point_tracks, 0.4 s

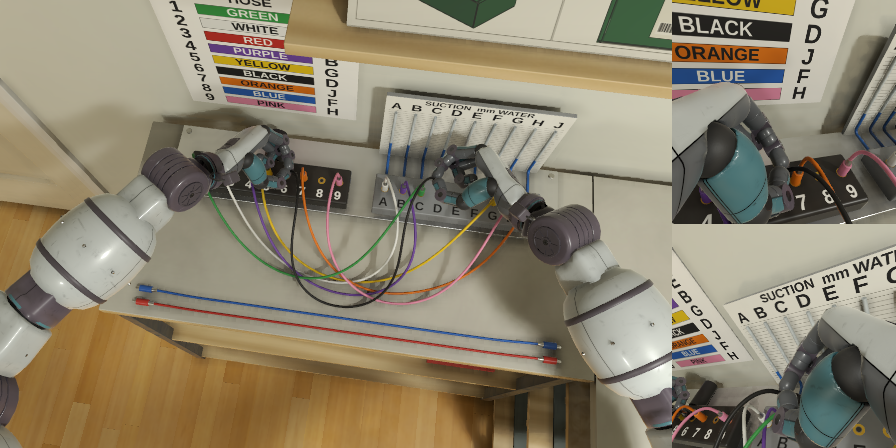R 179 -81 1045, -82 8 57, 15 -93 34, 0, tips 24 48 134, 28 65 136, 9 56 78. L -91 -104 1122, 63 36 69, -15 93 -34, 0, tips 22 -48 134, 28 -64 136, 9 -56 78. Base. Camera 1094, -1 -35 -94
0: (497.9, 169.6, 0.976)
1: (432.9, 183.4, 1.041)
2: (433.9, 173.5, 1.048)
3: (0.024, 0.048, 0.134)
4: (0.028, 0.065, 0.136)
5: (0.009, 0.056, 0.078)
10: (242.7, 142.0, 1.040)
11: (287.5, 174.4, 1.119)
12: (289.2, 165.2, 1.125)
13: (0.022, -0.048, 0.134)
14: (0.028, -0.064, 0.136)
15: (0.009, -0.056, 0.078)
base: (0.000, 0.000, 0.000)

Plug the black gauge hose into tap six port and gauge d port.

0: (497.8, 169.3, 0.977)
1: (432.9, 183.2, 1.042)
2: (433.8, 173.3, 1.049)
3: (0.026, 0.059, 0.128)
4: (0.030, 0.055, 0.130)
10: (247.6, 138.1, 1.032)
11: (282.9, 172.8, 1.125)
12: (284.7, 163.8, 1.132)
13: (0.028, -0.071, 0.121)
14: (0.032, -0.044, 0.121)
